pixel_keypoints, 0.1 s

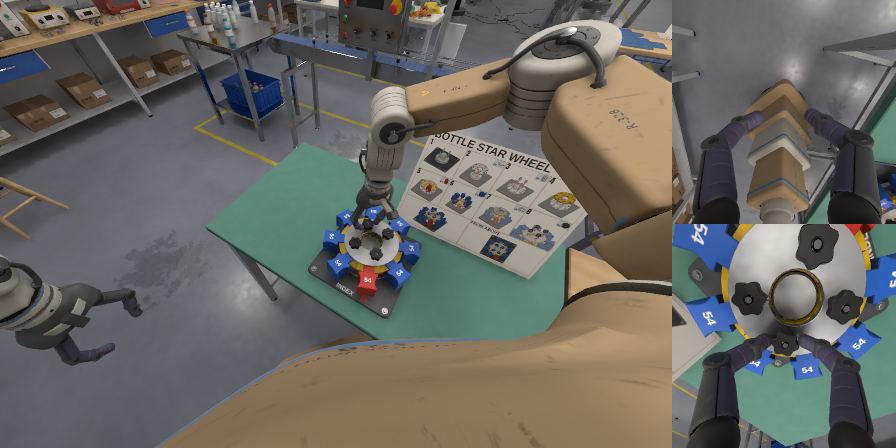R 93 -2 624, 0 59 81, -93 29 -21, 29, tips 0 -22 144, 0 24 146. L -412 201 429, 0 58 82, 29 -78 55, 47, tips 0 32 146, 0 -32 146. Base. Head -17 54. Camera 619, 0 -58 -81

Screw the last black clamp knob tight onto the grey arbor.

R537452502541492504522501501t500497500i500501500 L223631501300627504270685497t500500500 B500500500 E501500
